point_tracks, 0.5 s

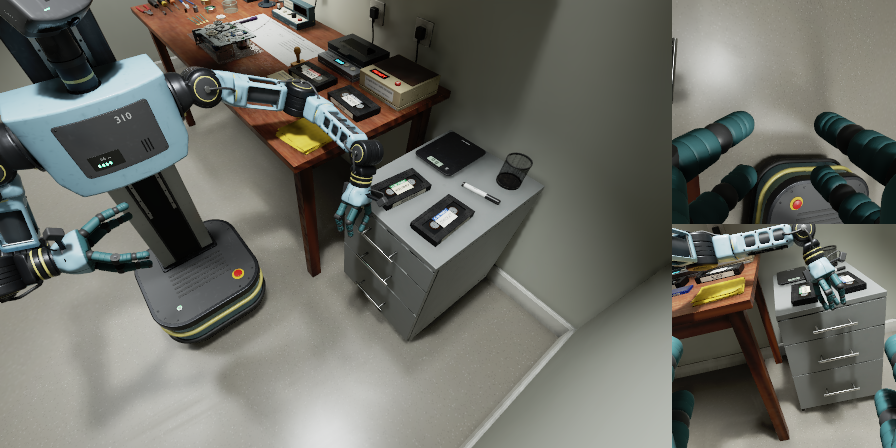R -427 25 704, 80 -33 50, 54 76 -36, 112, tips 19 -66 131, 19 66 131, -19 66 131, -19 -66 131. L 44 10 964, -16 88 45, -63 26 -73, 33, tips 19 25 131, 19 -25 131, -19 -25 131, -19 25 131. Camera 1415, -1 -63 -77
0: (63.7, 256.2, 0.644)
1: (122.7, 211.3, 0.728)
2: (142.9, 259.6, 0.681)
3: (0.019, -0.066, 0.131)
4: (0.019, 0.066, 0.131)
5: (-0.019, 0.066, 0.131)
6: (-0.019, -0.066, 0.131)
10: (358.1, 187.8, 0.910)
11: (344.6, 228.9, 0.945)
12: (355.7, 224.0, 0.984)
13: (0.019, 0.025, 0.131)
14: (0.019, -0.025, 0.131)
15: (-0.019, -0.025, 0.131)
16: (-0.019, 0.025, 0.131)

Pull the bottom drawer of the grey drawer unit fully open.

0: (63.8, 256.4, 0.644)
1: (122.7, 211.4, 0.728)
2: (142.9, 259.7, 0.681)
10: (354.0, 209.7, 0.853)
11: (348.0, 244.3, 0.932)
12: (361.0, 233.4, 0.955)
